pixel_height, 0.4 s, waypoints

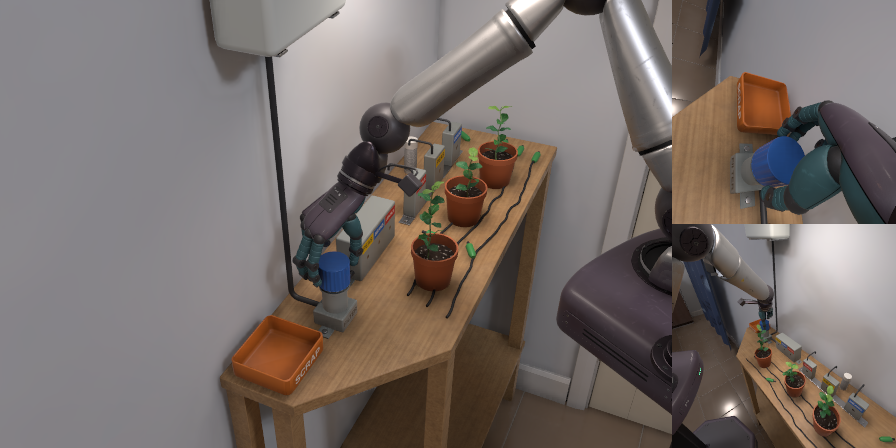R -30 739 893, 1 100 0, -84 1 -54, 59, tips 15 10 124, 24 84 125, 7 83 125, -10 41 66, -22 40 59. Camera 851, -2 59 81, 100 4 0

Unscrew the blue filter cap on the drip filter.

R333266112501571501499t500500500i500500500m500501500r500500500l500500500
